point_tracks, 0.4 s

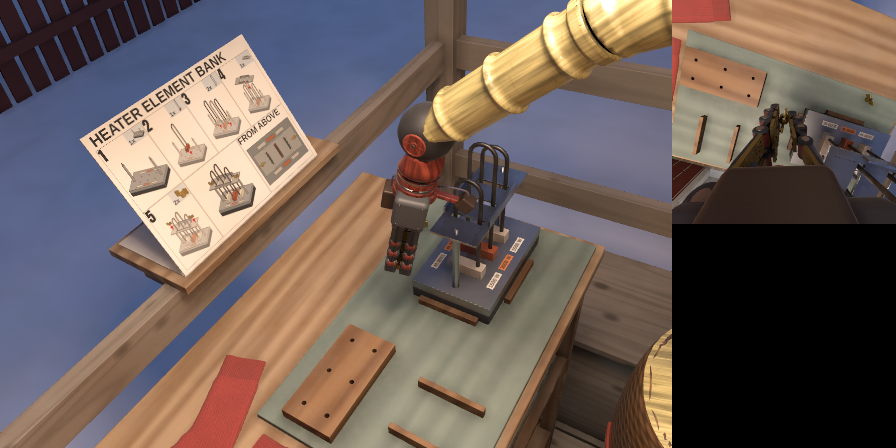R 110 60 1053, -6 68 73, 24 -70 67, 14. Camera 936, -12 -74 -66
0: (409.5, 209.4, 0.966)
1: (397.4, 265.2, 1.042)
2: (400.8, 250.9, 1.065)

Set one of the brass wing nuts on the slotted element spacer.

0: (443.5, 168.0, 0.947)
1: (442.3, 228.3, 1.022)
2: (438.5, 220.5, 1.036)
